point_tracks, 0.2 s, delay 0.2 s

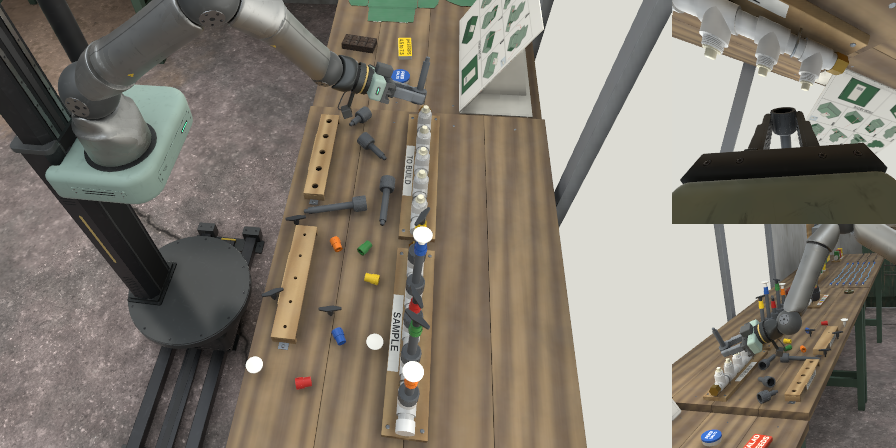R 188 -300 1202, 95 21 24, -9 -55 83, 32. Camera 959, -5 -58 -81
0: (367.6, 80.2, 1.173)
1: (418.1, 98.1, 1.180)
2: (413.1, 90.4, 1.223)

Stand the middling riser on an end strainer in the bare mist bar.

0: (374.3, 88.5, 1.208)
1: (424.8, 99.9, 1.212)
2: (422.1, 89.6, 1.240)
